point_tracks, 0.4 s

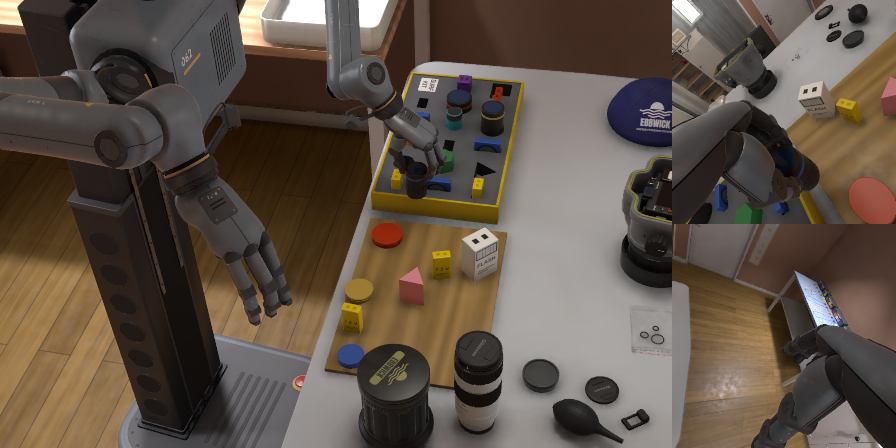R -108 63 1280, 7 72 69, 64 50 -59, 96, tips 17 -13 122, 29 106 123, 6 107 125, -18 107 121. L 159 -107 2066, 6 73 68, -93 -20 30, 35, tips 16 -21 123, 26 -73 124, 6 -72 125, -13 -42 57. Base. Camera 1517, -7 -72 -69
0: (234.2, 202.8, 1.197)
1: (220.2, 250.0, 1.314)
2: (275.5, 299.9, 1.246)
3: (0.017, -0.013, 0.122)
4: (0.029, 0.106, 0.123)
5: (0.006, 0.107, 0.125)
6: (-0.018, 0.107, 0.121)
10: (414.2, 121.5, 1.984)
11: (401.8, 166.8, 2.074)
12: (428.2, 171.8, 2.058)
13: (0.016, -0.021, 0.123)
14: (0.026, -0.073, 0.124)
15: (0.006, -0.072, 0.125)
16: (-0.013, -0.042, 0.057)
base: (0.000, 0.000, 0.000)

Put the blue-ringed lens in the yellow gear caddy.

0: (234.0, 203.0, 1.197)
1: (220.0, 250.1, 1.314)
2: (275.3, 300.0, 1.246)
10: (405.9, 91.8, 2.056)
11: (397.4, 137.4, 2.144)
12: (416.1, 140.9, 2.132)
13: (0.019, -0.043, 0.117)
14: (0.025, -0.061, 0.122)
15: (0.006, -0.061, 0.120)
